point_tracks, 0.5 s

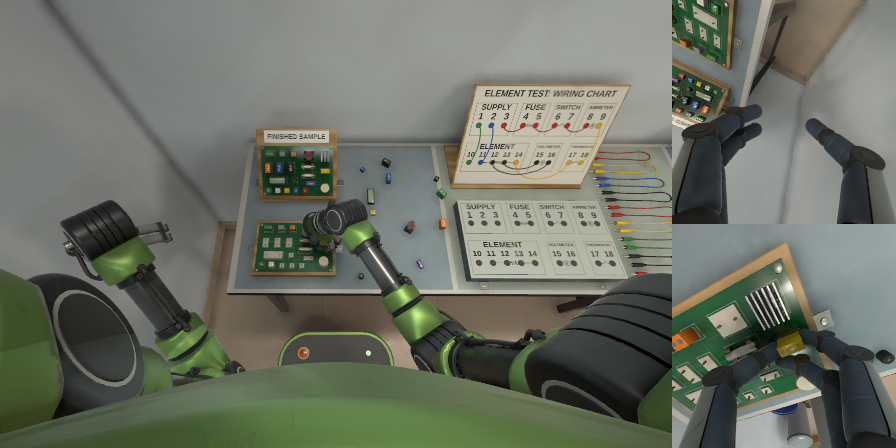R -43 60 917, 0 44 90, 94 30 -15, 4, tips 0 -11 141, 12 24 147, -12 -3 138. L -419 37 702, 3 1 100, -93 37 2, 48, tips 0 33 145, 12 -32 147, -12 -32 147. Base. Head 0 65. Camera 851, 0 -42 -91
0: (318.3, 225.9, 0.809)
1: (316.6, 242.3, 0.919)
2: (324.2, 244.8, 0.915)
3: (0.000, -0.011, 0.141)
4: (0.012, 0.024, 0.147)
5: (-0.012, -0.003, 0.138)
10: (108.8, 242.8, 0.582)
11: (135.0, 245.3, 0.703)
12: (162.5, 234.0, 0.702)
13: (0.000, 0.033, 0.145)
14: (0.012, -0.032, 0.147)
15: (-0.012, -0.032, 0.147)
base: (0.000, 0.000, 0.000)
head: (-0.002, 1.135)

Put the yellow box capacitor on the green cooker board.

0: (318.2, 226.0, 0.810)
1: (317.3, 242.6, 0.919)
2: (323.6, 244.7, 0.916)
5: (-0.012, -0.002, 0.138)
10: (109.2, 242.0, 0.583)
11: (135.3, 244.7, 0.704)
12: (162.8, 233.5, 0.702)
